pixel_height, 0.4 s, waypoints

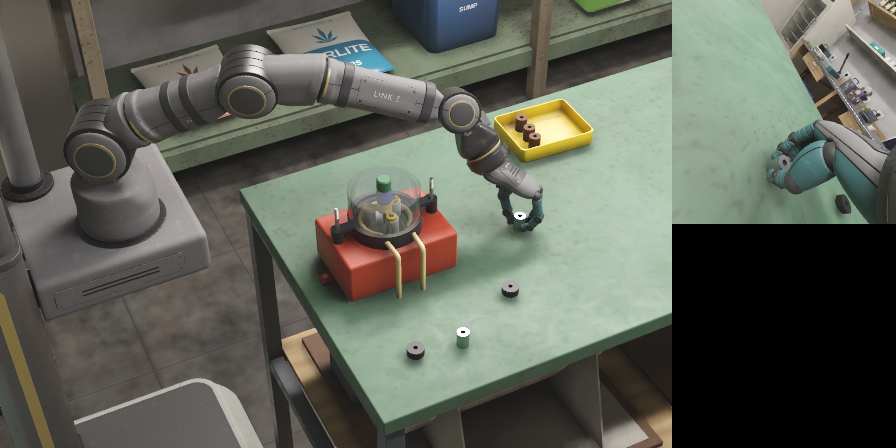R 234 1157 1345, 0 100 -1, 88 0 -48, 10, tips 13 27 104, 20 50 105, 5 49 105. Base. Camera 1173, -3 65 76, 100 5 0

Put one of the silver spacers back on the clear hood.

R463170135501545500490t501510497i499494498m500496498 B500500500
